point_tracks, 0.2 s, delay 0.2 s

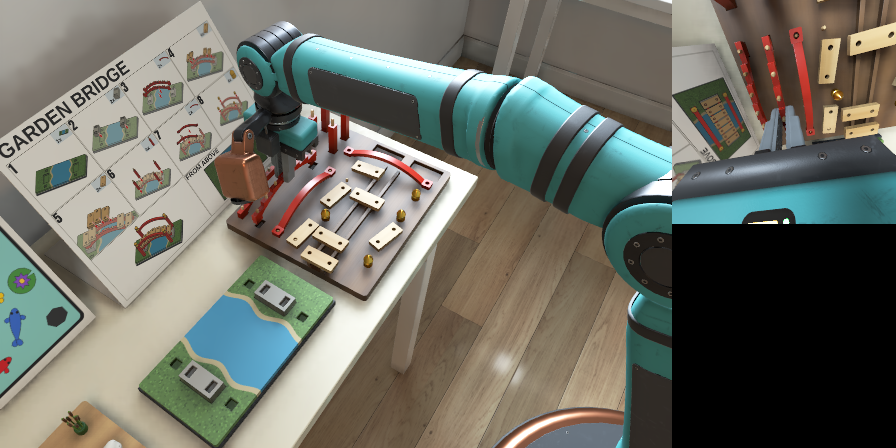R -87 -88 973, -1 63 78, 84 42 -33, 7. Camera 786, -1 -62 -79
0: (278.7, 116.3, 0.879)
1: (277.2, 167.9, 0.977)
2: (290.2, 174.1, 0.968)

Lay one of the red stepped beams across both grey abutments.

0: (256.2, 134.3, 0.792)
1: (258.9, 189.8, 0.889)
2: (269.4, 195.2, 0.882)
